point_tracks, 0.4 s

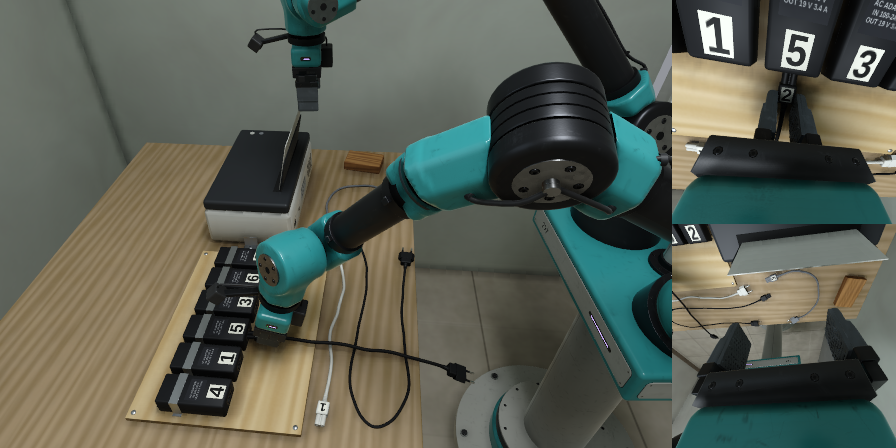R -53 -263 903, 1 76 65, 1 -65 76, 94. L -116 191 792, -25 72 65, 11 -64 76, 18. Camera 695, -2 -76 -65
0: (305.1, 30.1, 0.825)
1: (307.0, 104.9, 0.860)
2: (310.0, 80.5, 0.947)
10: (280.7, 288.8, 0.714)
11: (271.6, 322.9, 0.806)
12: (266.8, 340.7, 0.777)

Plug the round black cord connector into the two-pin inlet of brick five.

0: (305.1, 30.0, 0.826)
1: (307.0, 104.9, 0.860)
2: (310.0, 80.5, 0.947)
10: (276.5, 288.2, 0.715)
11: (266.8, 326.4, 0.801)
12: (264.1, 335.7, 0.785)
